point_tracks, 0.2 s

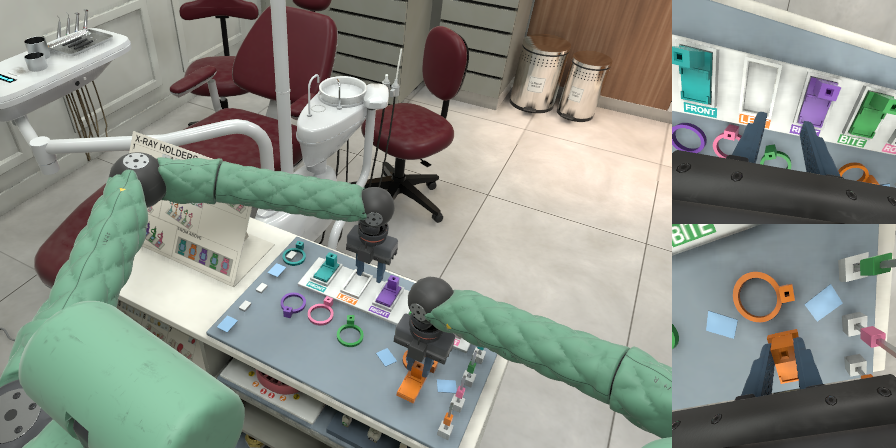R 175 302 1171, -2 77 64, 87 33 -37, 24. L 83 120 1344, 0 75 66, 89 31 -35, 41. Base. Camera 1055, 1 -77 -64
0: (424.7, 329.5, 1.093)
1: (408.3, 361.7, 1.179)
2: (427.3, 370.5, 1.162)
10: (371.5, 235.9, 1.265)
11: (380.6, 276.6, 1.334)
12: (357.9, 268.1, 1.355)
base: (0.000, 0.000, 0.000)

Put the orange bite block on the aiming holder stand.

0: (410.6, 304.1, 1.130)
1: (397.5, 337.9, 1.213)
2: (412.9, 344.6, 1.200)
10: (342.0, 240.4, 1.253)
11: (352.5, 281.9, 1.320)
12: (330.1, 273.3, 1.341)
base: (0.000, 0.000, -0.001)
